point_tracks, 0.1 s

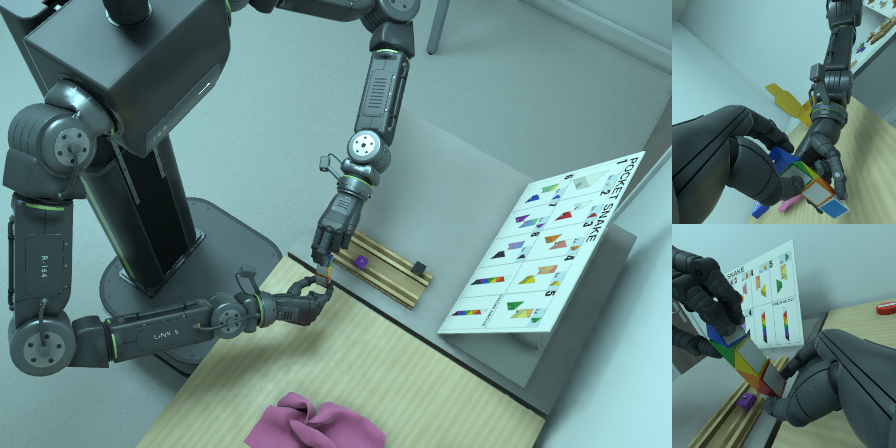R -27 113 1299, 47 -44 77, 86 42 -28, 10, tips 13 24 104, 13 54 106, 5 38 53, -9 36 47, -18 35 43. L -22 54 1248, -21 87 45, 36 -36 86, 26, tips 12 -21 104, 19 -58 105, 5 -60 105, -8 -35 48, -18 -34 44. Base. Camera 1292, 5 -47 -88
0: (287.4, 317.6, 1.208)
1: (314.0, 279.4, 1.304)
2: (327.4, 286.5, 1.295)
3: (0.013, 0.024, 0.104)
4: (0.013, 0.054, 0.106)
5: (0.005, 0.038, 0.053)
6: (-0.009, 0.036, 0.047)
7: (-0.018, 0.035, 0.043)
10: (336.5, 194.3, 1.194)
11: (327.5, 248.1, 1.268)
12: (318.0, 258.2, 1.229)
13: (0.012, -0.021, 0.104)
14: (0.019, -0.058, 0.105)
15: (0.005, -0.060, 0.105)
16: (-0.008, -0.035, 0.048)
17: (-0.018, -0.034, 0.044)
base: (0.000, 0.000, 0.000)

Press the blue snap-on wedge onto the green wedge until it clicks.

0: (287.4, 317.6, 1.207)
1: (316.2, 280.6, 1.302)
2: (325.2, 285.3, 1.296)
3: (0.014, 0.037, 0.100)
4: (0.015, 0.040, 0.101)
6: (-0.009, 0.035, 0.047)
10: (338.5, 184.6, 1.184)
11: (330.4, 238.4, 1.262)
12: (318.7, 250.4, 1.214)
13: (0.012, -0.015, 0.104)
14: (0.019, -0.064, 0.105)
15: (0.005, -0.064, 0.105)
16: (-0.008, -0.034, 0.052)
17: (-0.018, -0.033, 0.048)
